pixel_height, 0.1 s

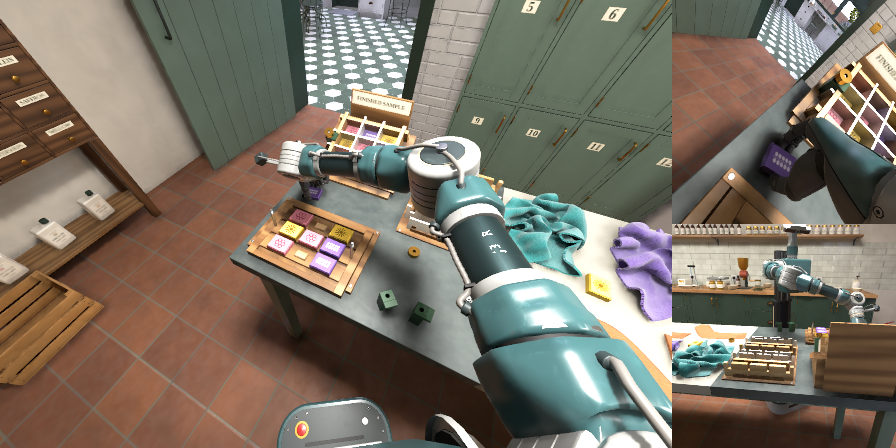R -76 539 566, 1 100 1, 27 -1 96, 37, tips 15 21 124, 23 73 126, 7 73 125, -10 42 57, -21 39 55. Base. Camera 554, 0 78 63, 100 0 0

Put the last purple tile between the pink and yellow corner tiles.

R311189019499500500485t501515497i499492499m500492498r500500499l501500501 B500500500
